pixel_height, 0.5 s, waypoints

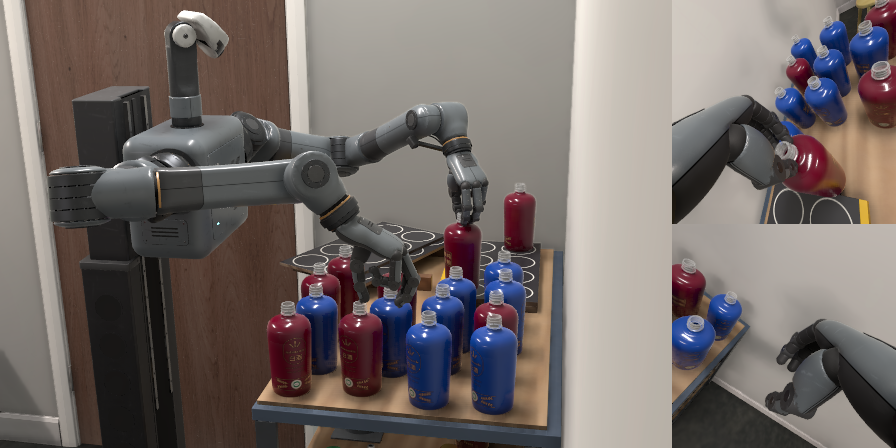R 57 527 1338, 0 100 0, 98 0 -21, 40, tips 17 18 124, 26 75 125, 6 75 124, -13 40 67. L 257 566 1880, 0 100 1, -37 -1 93, 16, tips 17 -31 123, 25 -65 125, 6 -61 124, -13 -42 56. Base. Camera 803, -1 29 96, 100 3 0

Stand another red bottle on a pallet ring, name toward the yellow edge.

R381293275500500500500t500500500i500500500m500500500r500500501 L478199252501422500485t503475491i499515495m500511495r500500500 B500500500
